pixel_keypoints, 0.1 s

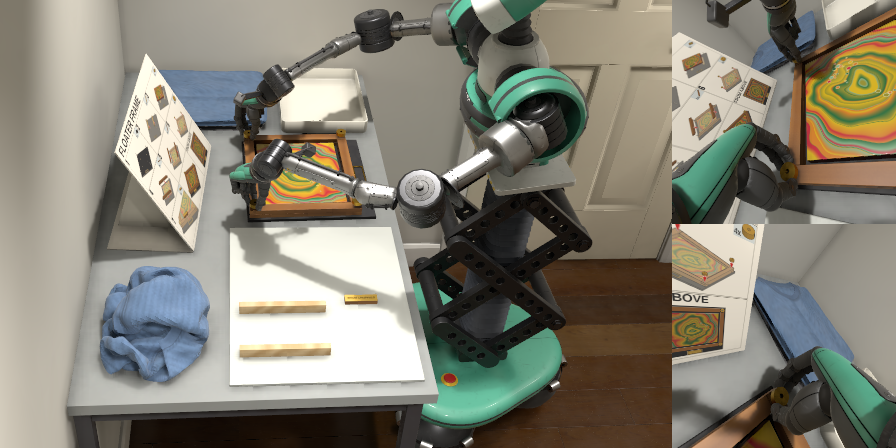R -227 -239 2253, -7 78 62, -63 -52 58, 18, tips 14 29 124, 24 62 125, 6 62 125, -10 40 58, -21 40 53. L -190 -52 2029, -7 77 63, 57 55 -61, 17, tips 15 -30 124, 24 -62 125, 6 -61 125, -10 -41 58, -21 -40 53. Base. Camera 1300, 7 -77 -63

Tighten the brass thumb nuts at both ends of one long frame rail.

R412301500413365502411358499t501505499i500498500m500497500r499501499l500501500 L420403500420469502417461498t500496499i499503499m500503499r500500499l500500499 B500500500
